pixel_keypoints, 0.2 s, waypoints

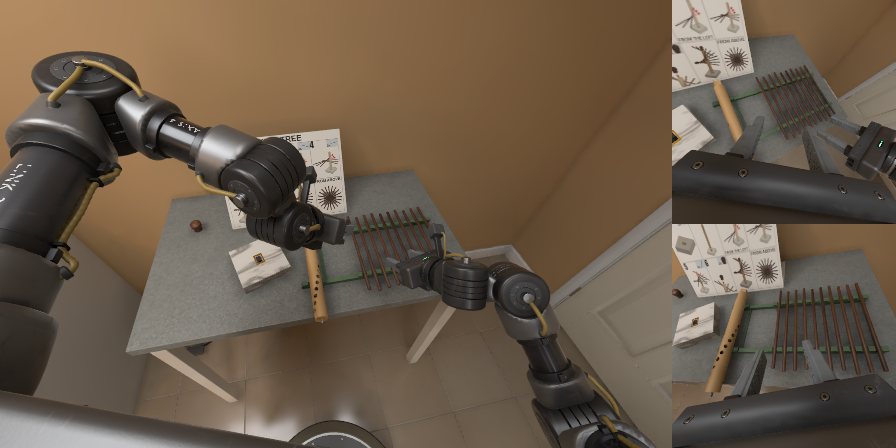R 162 85 674, -29 -9 95, 92 -29 26, 51. L 0 3 591, 39 3 92, 88 26 -39, 54. Base. Head 8 48. Camera 745, 0 -67 -74

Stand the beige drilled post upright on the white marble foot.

R595568500 L474507581507517580477508566 B500500500
